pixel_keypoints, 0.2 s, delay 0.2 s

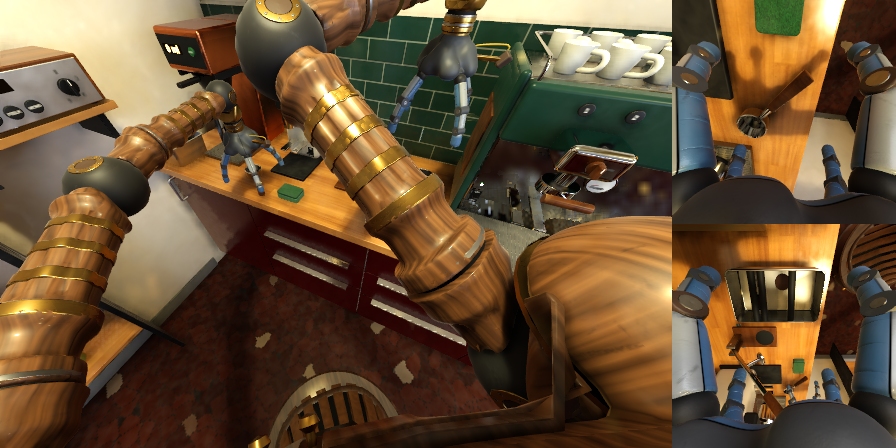R 247 -276 598, 0 66 75, -94 25 -23, 195, tips 0 -110 179, 109 0 179, 0 109 179, -109 0 179. L -325 -213 889, 4 58 82, 41 73 -54, 195, tips 0 110 179, 110 0 179, 0 -110 179, -110 0 179. Camera 630, 0 -66 -75

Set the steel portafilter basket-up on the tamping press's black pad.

R607265502623336501555354502 L413396546427459541415410537
